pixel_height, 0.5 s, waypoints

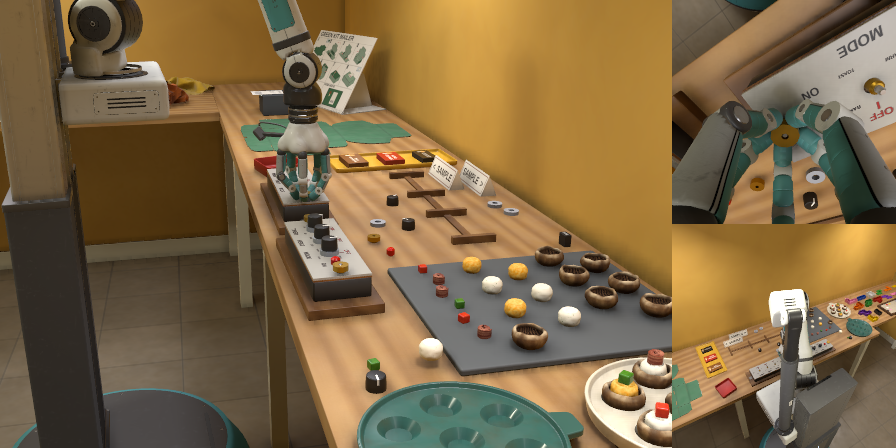R -69 453 1523, 0 100 0, 95 1 30, 20, tips 0 -16 147, 16 -6 147, 11 15 147, -12 14 147, -17 -5 147. Base. Camera 528, 0 32 95, 100 1 0

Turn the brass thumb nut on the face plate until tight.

R304191075500620500485t500510495i487507492m490488492r510488492l514502492 B500500500
